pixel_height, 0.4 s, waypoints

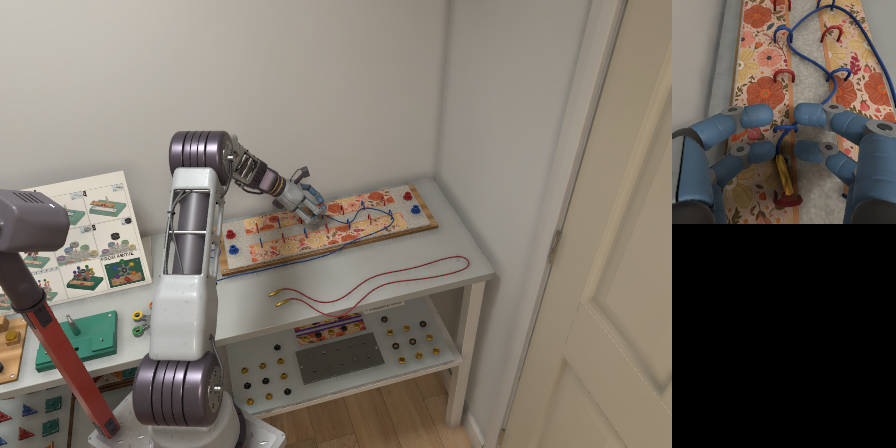R -99 1039 1235, 69 71 17, 25 -2 -97, 15, tips 18 -16 130, 18 16 131, -18 16 131, -18 -16 130. Camera 1082, -3 66 75, 100 5 0

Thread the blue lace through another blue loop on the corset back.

R321209042500500500497t500502500i500498500m500498500r500502500
